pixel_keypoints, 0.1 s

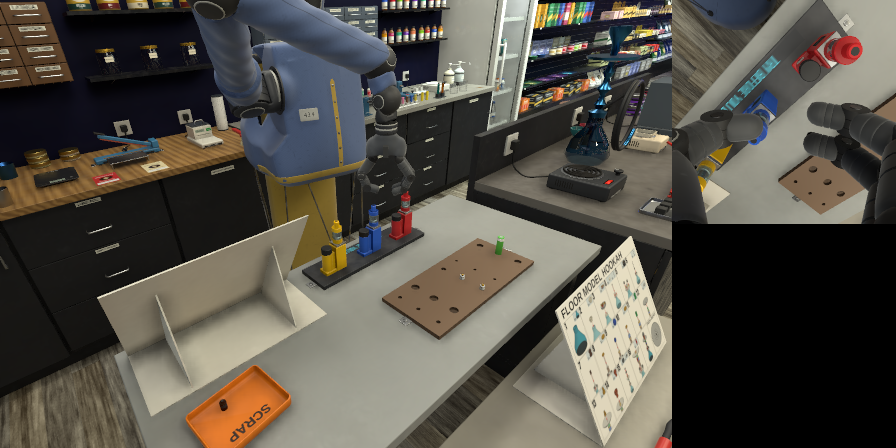R 147 -95 1097, 5 87 48, 99 2 -15, 36, tips 0 -30 159, 15 29 160, -15 29 160. Base. Camera 640, -5 -88 -48

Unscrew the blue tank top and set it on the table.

R541398483533456486549458482t500500500i500500500m500500500 B500500500
